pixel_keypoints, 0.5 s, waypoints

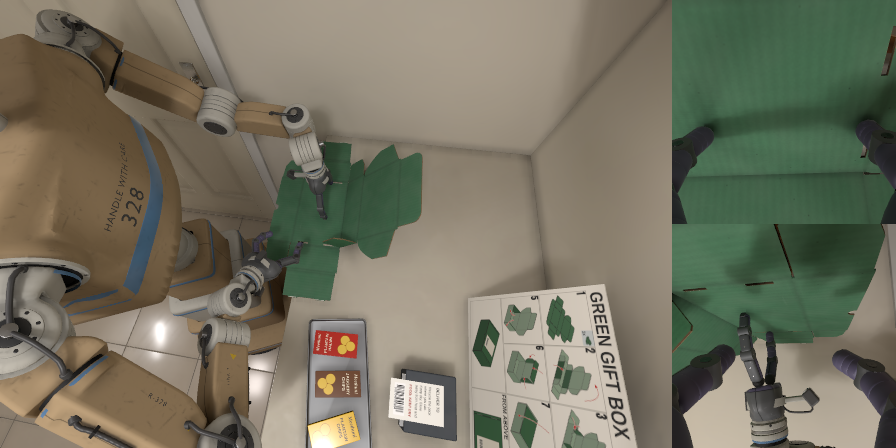R -139 45 806, 33 -49 81, -93 -33 18, 72, tips 0 -45 146, 0 44 147. L -26 -79 928, 19 43 88, 13 -90 41, 106, tips 0 62 146, 0 -61 146. Base. Camera 1670, -4 -41 -91

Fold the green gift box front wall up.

R416566531458527507428524537t500500500i500500500 L480432514491441509486488518t500492502i500508502 B500500500
